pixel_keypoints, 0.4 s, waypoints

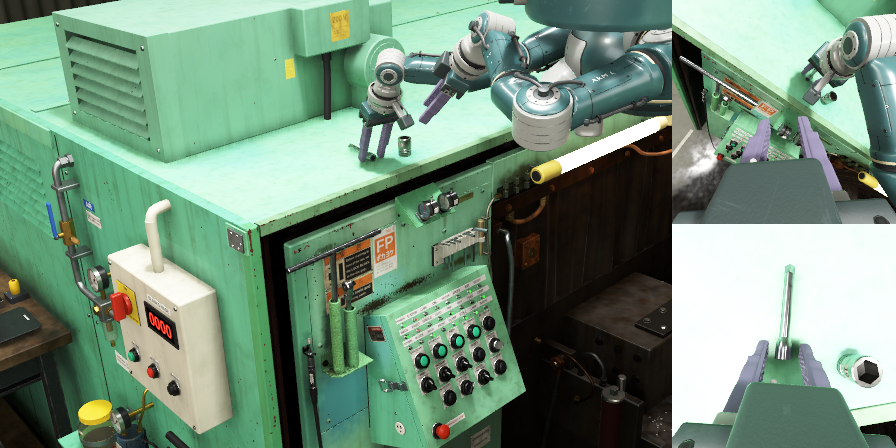R 77 -151 1819, -13 68 72, 89 -24 38, 34. L 169 -210 1548, -37 43 82, 27 -80 54, 30. Camera 2190, -6 -91 -41

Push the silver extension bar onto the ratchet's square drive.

R544329500531395503538392496
